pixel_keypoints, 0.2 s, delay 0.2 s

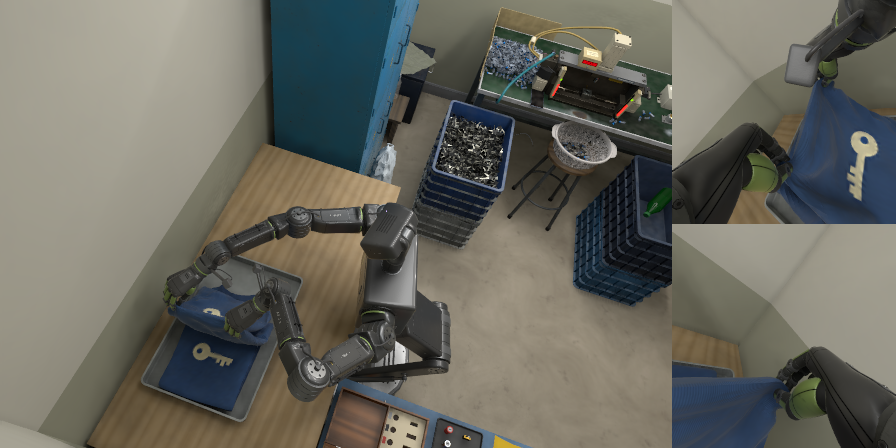R -519 259 1484, -43 69 59, -66 20 -72, 1, tips 18 43 122, 25 61 126, 4 58 127, -13 50 121, -28 52 110. L -321 325 1462, -26 58 77, 85 -25 47, 0, tips 17 -47 122, 17 -60 126, 4 -56 125, -13 -51 121, -27 -52 109. Base. Camera 2490, 9 -53 -84

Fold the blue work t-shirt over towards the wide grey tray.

R350581501343614498339616503t502526487i496478491m500487494r500501500l500500500 L403624501t502475487i503522491m500508496r500500500l500500500 B500500501
